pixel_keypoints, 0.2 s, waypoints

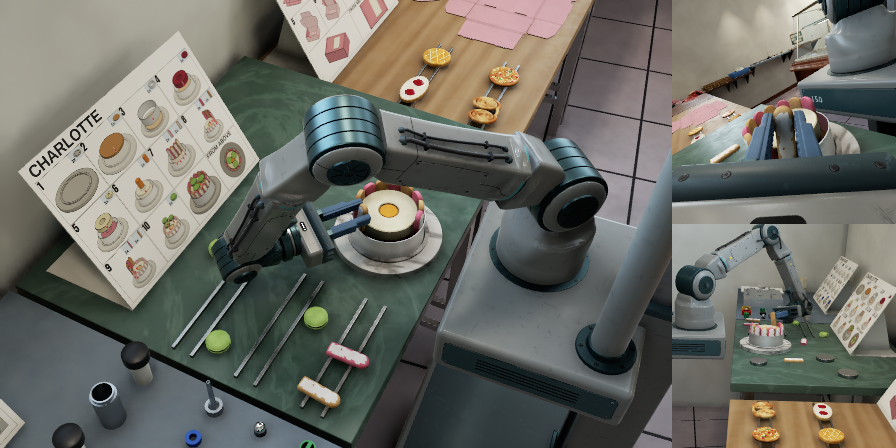R 40 -19 1312, 90 -33 28, 42 81 -41, 22. Base. Camera 1065, -1 -67 -74

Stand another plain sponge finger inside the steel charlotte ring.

R457526510517479509525505510 B500500500
